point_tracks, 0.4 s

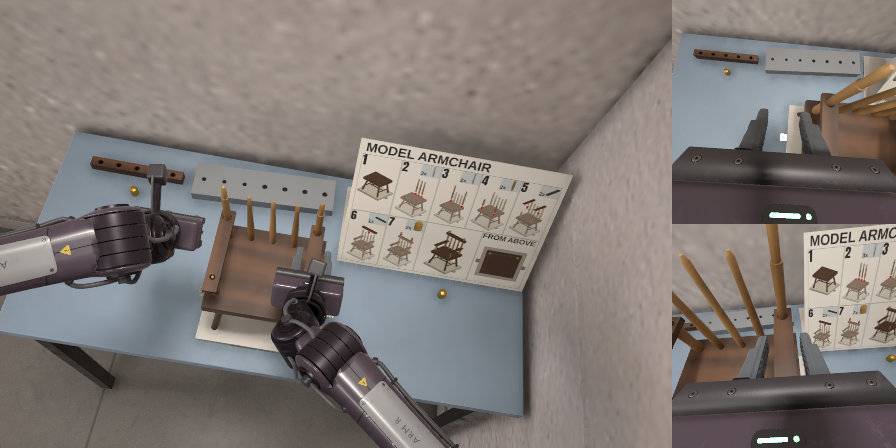R -40 58 1018, 6 -53 85, 99 16 3, 38. L -263 -7 987, 0 -14 99, 98 17 3, 38. Base. Camera 1191, 10 -44 -89
0: (305.2, 300.2, 0.917)
1: (296.2, 253.6, 1.018)
2: (328.6, 259.0, 1.019)
10: (158.8, 229.8, 0.868)
11: (196.6, 221.6, 0.988)
12: (162.9, 215.8, 0.986)
base: (0.000, 0.000, 0.000)

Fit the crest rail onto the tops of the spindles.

0: (305.8, 299.9, 0.898)
1: (296.5, 252.4, 0.999)
2: (329.6, 257.9, 1.001)
10: (151.2, 231.5, 0.875)
11: (191.6, 223.6, 0.994)
12: (158.7, 216.3, 0.994)
